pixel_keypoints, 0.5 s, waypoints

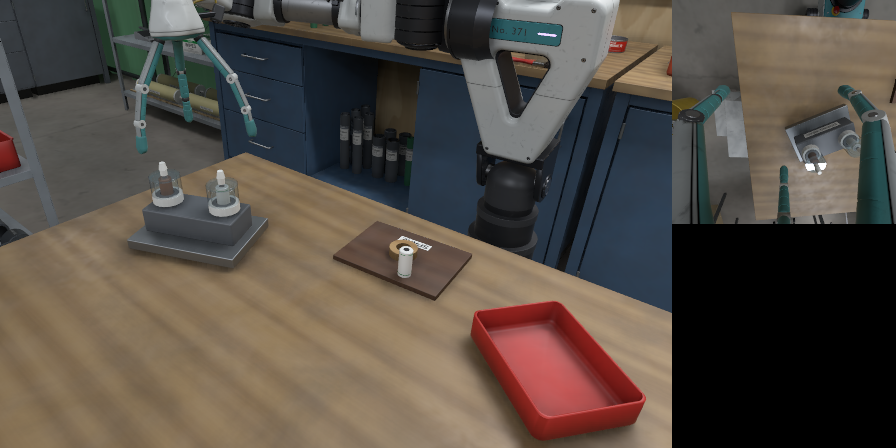R -231 -154 826, 5 89 46, 35 41 -84, 175, tips 0 -96 200, 83 48 200, -83 48 200. Camera 410, 1 -86 -51

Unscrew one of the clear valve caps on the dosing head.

R341235451346327462356386460t500501500
